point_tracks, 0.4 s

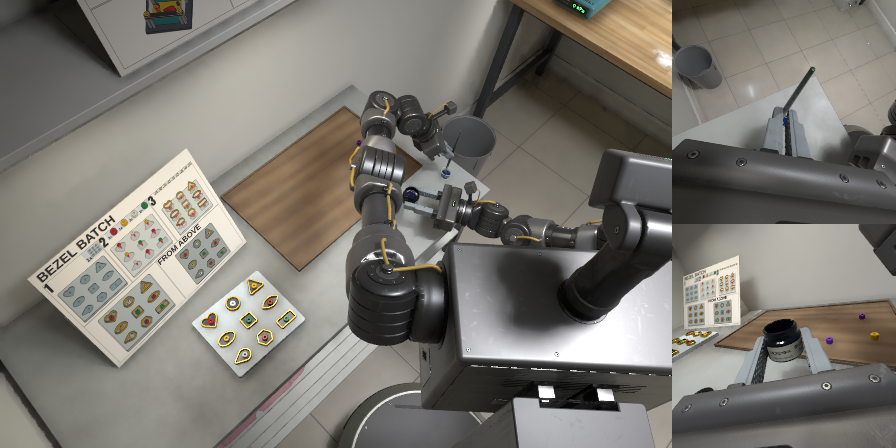R 192 -67 1429, -95 -28 12, 30 -81 51, 42. L 300 -192 1495, 60 34 72, 13 85 -51, 5. Base. Camera 1267, 4 -52 -86
0: (455.9, 209.5, 1.415)
1: (407.1, 206.3, 1.413)
2: (412.7, 187.3, 1.445)
10: (425.2, 130.9, 1.408)
11: (448.2, 155.0, 1.488)
12: (445.9, 147.6, 1.501)
base: (0.000, 0.000, 0.000)

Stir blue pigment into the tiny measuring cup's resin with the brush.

0: (455.4, 209.8, 1.414)
1: (407.0, 205.2, 1.415)
2: (411.7, 188.9, 1.442)
10: (426.3, 132.0, 1.407)
11: (449.1, 155.2, 1.489)
12: (447.3, 149.3, 1.499)
